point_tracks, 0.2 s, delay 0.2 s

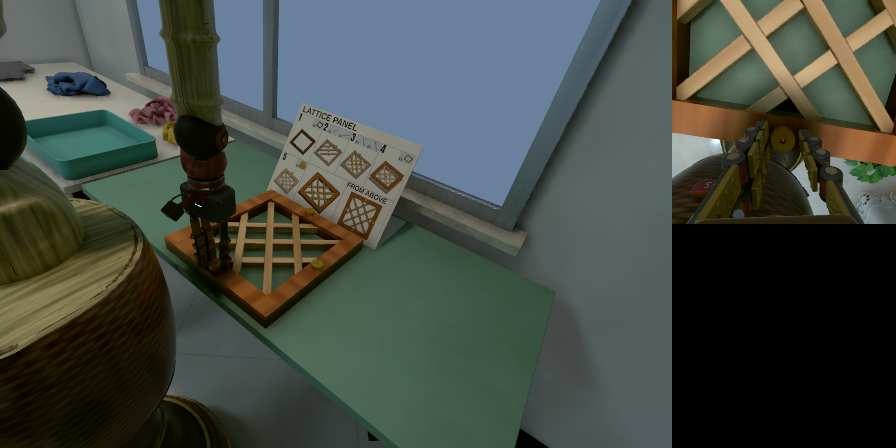R -259 75 717, -12 81 57, 90 34 -29, 34. Base. Camera 567, 12 -81 -57
0: (209.3, 211.4, 0.648)
1: (204.7, 253.3, 0.725)
2: (224.6, 262.5, 0.709)
base: (0.000, 0.000, 0.000)

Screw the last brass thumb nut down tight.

0: (209.5, 211.7, 0.648)
1: (201.5, 261.6, 0.703)
2: (227.2, 254.9, 0.730)
